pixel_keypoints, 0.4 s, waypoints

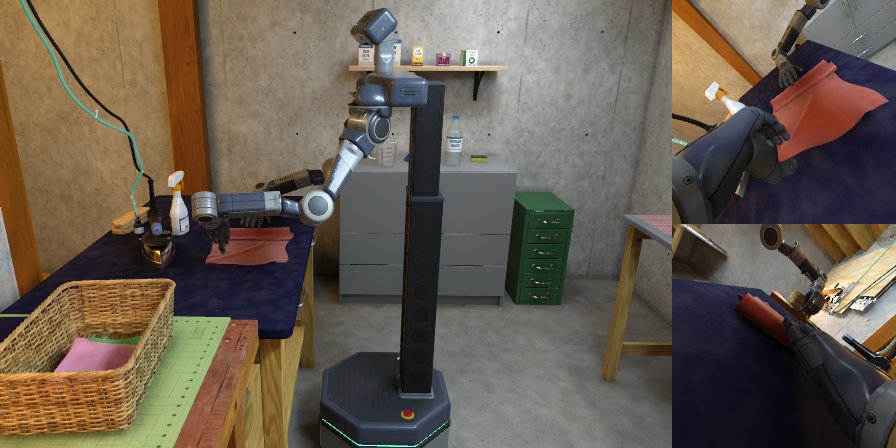R -287 49 1976, -1 98 -22, -3 -22 -98, 30, tips 56 104 74, 27 143 97, 5 153 102, -18 144 98, -40 122 85. L -344 64 1611, -1 83 55, 5 55 -83, 30, tips 15 -25 124, 21 -69 125, 4 -69 125, -12 -70 122, -27 -72 109. Base. Camera 1511, 0 -95 -32

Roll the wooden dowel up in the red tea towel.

R425473500424521498422518503i500500500m500500500l500500500 L383480500387536502389524498t500500500i500500500m500500500r500500500l500500500
